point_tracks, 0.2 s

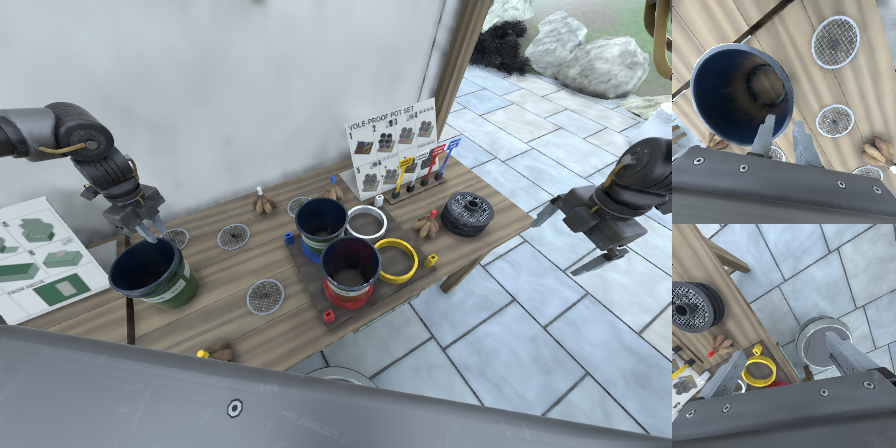R 465 44 513, 0 60 80, 20 78 -59, 110. L -475 25 648, -3 68 73, 28 -70 66, 26. Base. Camera 752, 0 -60 -80
0: (608.0, 206.7, 0.417)
1: (535.5, 220.0, 0.551)
2: (581.3, 272.0, 0.475)
10: (128.9, 198.2, 0.560)
11: (161.9, 226.2, 0.663)
12: (148.8, 238.7, 0.633)
base: (0.000, 0.000, 0.000)

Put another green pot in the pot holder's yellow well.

0: (608.3, 206.9, 0.417)
1: (535.6, 220.1, 0.551)
2: (581.5, 272.2, 0.475)
10: (128.6, 198.0, 0.560)
11: (161.8, 226.0, 0.663)
12: (148.6, 238.5, 0.633)
base: (0.000, 0.000, -0.001)
